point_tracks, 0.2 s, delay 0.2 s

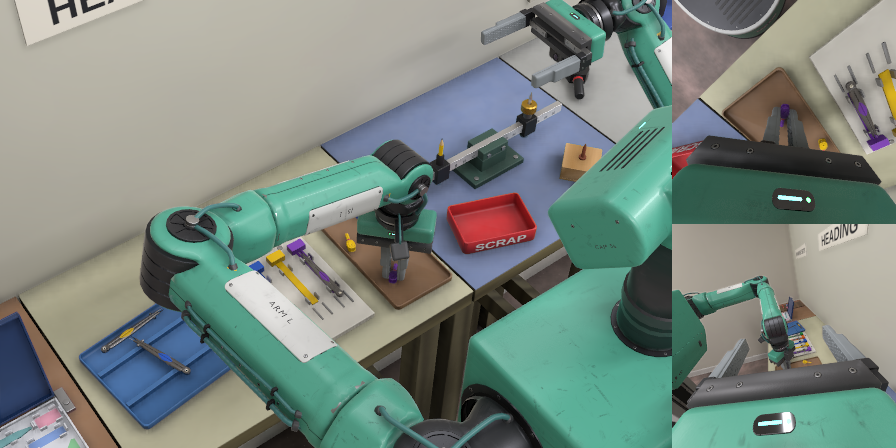R 255 -239 1496, -86 41 -29, -50 -61 62, 110. L 89 71 1606, 0 69 73, -98 -14 13, 12. Camera 2043, 0 -68 -73
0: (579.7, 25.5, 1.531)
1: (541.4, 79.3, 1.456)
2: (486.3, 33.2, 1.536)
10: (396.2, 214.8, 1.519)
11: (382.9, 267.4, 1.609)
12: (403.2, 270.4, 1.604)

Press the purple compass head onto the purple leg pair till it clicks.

0: (579.6, 25.5, 1.531)
1: (541.3, 79.3, 1.456)
2: (486.2, 33.1, 1.536)
10: (393.4, 207.0, 1.501)
11: (383.8, 262.6, 1.588)
12: (396.9, 261.8, 1.589)
